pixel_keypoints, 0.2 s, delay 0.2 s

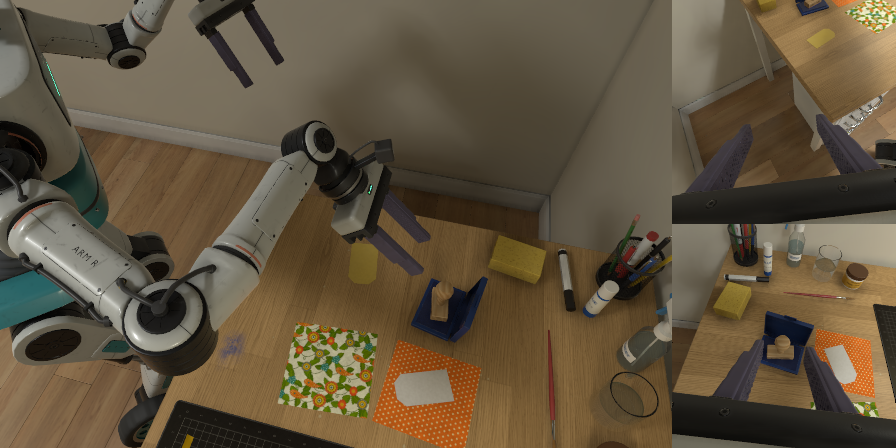R 133 45 808, 66 59 47, -28 77 -58, 56. L -156 -327 1047, 52 77 38, -60 64 -47, 87. Camera 846, -1 -60 -80

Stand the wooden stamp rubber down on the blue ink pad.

done
